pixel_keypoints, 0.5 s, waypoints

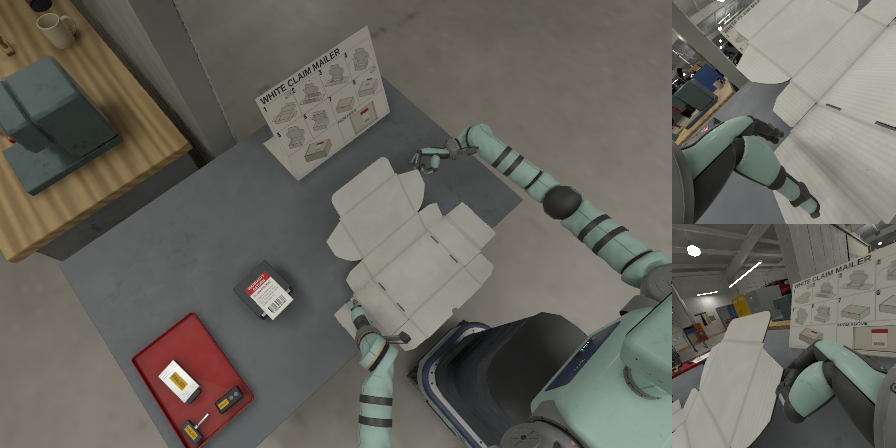R 236 -142 1091, -48 87 13, -86 -49 12, 0, tips 17 37 68, 14 40 105, 5 37 62. L 74 261 1026, 10 27 96, 52 81 -28, 81, tips 13 10 103, 18 -89 104, 3 -89 105. Base. Camera 1887, 0 -36 -93

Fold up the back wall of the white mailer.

R599373499581429499575425499t501501500i500500500m500500500 L518644531530668528511623527t501500501i500500500m500500501 B500500500
